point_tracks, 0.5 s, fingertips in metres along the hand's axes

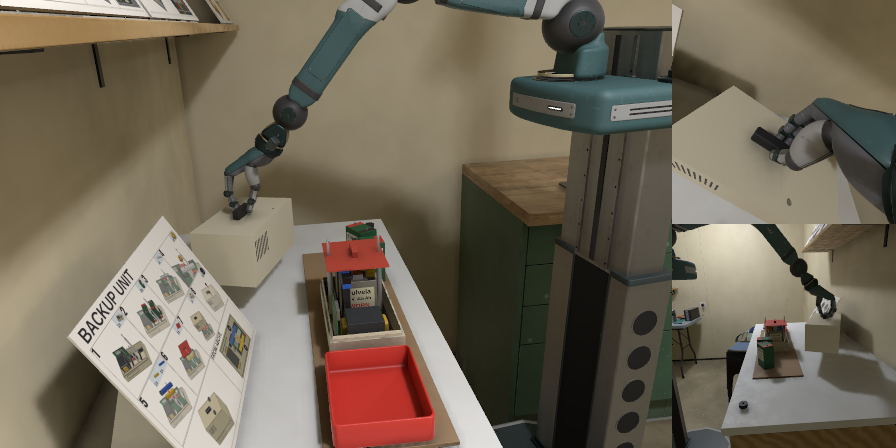R -209 -38 1220, 1 98 19, -96 -4 27, 11, tips 15 34 124, 22 59 126, 4 60 125. Camera 587, -5 -94 -35
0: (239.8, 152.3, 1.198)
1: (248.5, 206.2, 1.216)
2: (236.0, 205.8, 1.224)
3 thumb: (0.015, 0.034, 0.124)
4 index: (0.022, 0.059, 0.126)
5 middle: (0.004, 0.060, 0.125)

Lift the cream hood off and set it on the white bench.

0: (239.0, 177.4, 1.229)
1: (244.3, 229.5, 1.248)
2: (236.4, 229.0, 1.254)
3 thumb: (0.018, 0.054, 0.117)
4 index: (0.020, 0.045, 0.120)
5 middle: (0.004, 0.054, 0.122)
